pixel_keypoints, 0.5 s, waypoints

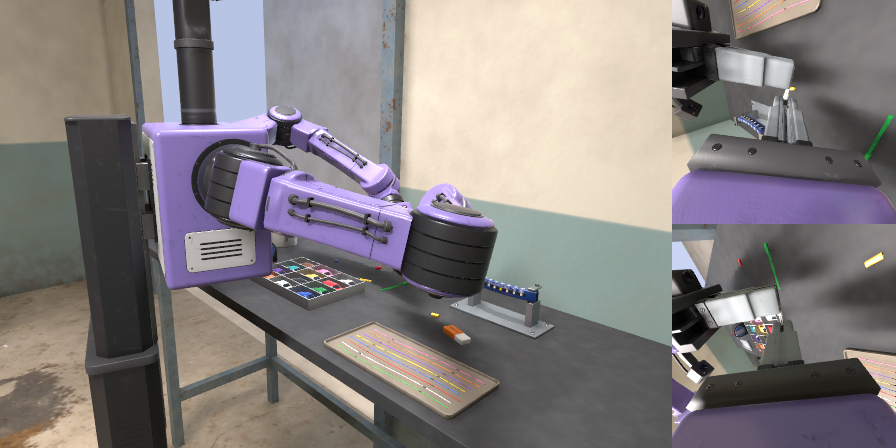R 132 85 1012, -29 53 80, 29 84 -45, 3. L 166 79 1043, 29 84 -45, -29 53 80, 6. Base. Camera 434, 0 -97 -24

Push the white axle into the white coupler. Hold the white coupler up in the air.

R586515500560553499563563502 L555484500570560509579544491 B500500500
